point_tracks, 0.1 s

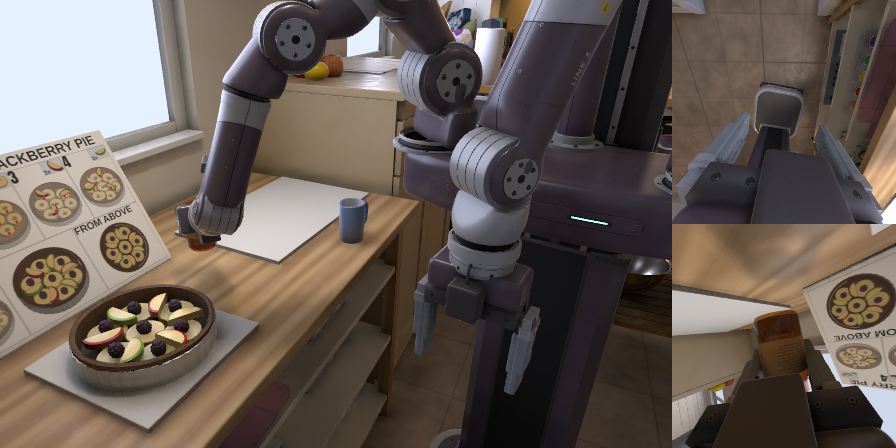R -269 -8 932, -40 5 91, -90 18 -40, 53. L 147 150 535, 0 91 42, -81 -24 53, 94. Base. Camera 502, 0 -91 -42
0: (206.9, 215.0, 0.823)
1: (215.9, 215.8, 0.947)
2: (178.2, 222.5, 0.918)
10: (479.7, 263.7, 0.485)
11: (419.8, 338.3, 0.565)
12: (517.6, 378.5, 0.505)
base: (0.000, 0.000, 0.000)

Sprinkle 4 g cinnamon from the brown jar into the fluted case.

0: (209.0, 215.4, 0.797)
1: (199.3, 213.7, 0.911)
2: (170.9, 229.8, 0.877)
10: (479.8, 263.6, 0.485)
11: (419.7, 338.1, 0.566)
12: (517.5, 378.4, 0.505)
